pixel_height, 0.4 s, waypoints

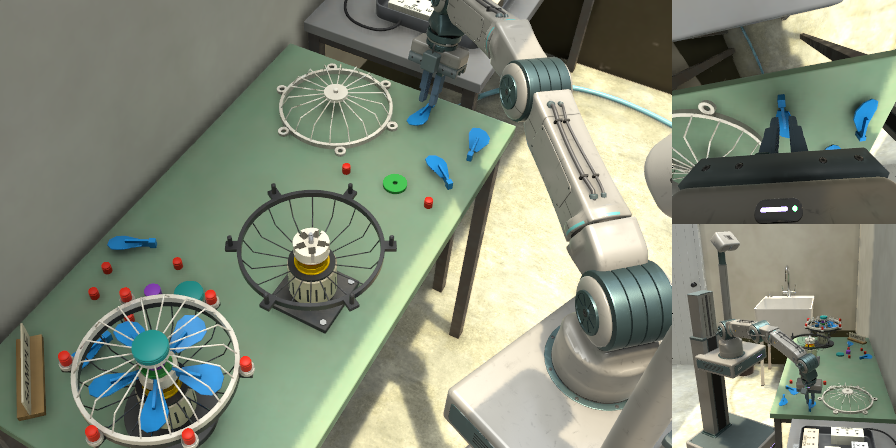R 191 1158 1296, -15 97 -21, 82 0 -57, 13. Base. Camera 1199, 0 77 64, 100 0 0

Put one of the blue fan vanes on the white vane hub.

R427101026500499500500 B500500500
